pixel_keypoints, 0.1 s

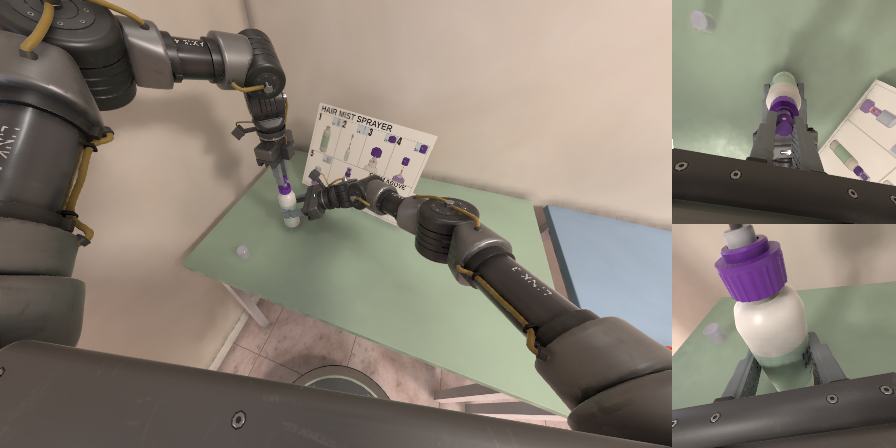R -155 -52 730, -93 19 33, 7 -77 64, 50. L -152 -130 636, 0 64 77, 33 -72 60, 18. Base. Camera 601, 0 -64 -77

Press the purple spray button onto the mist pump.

R485463500450485504454466496 L437376507448429498445436515 B500500500
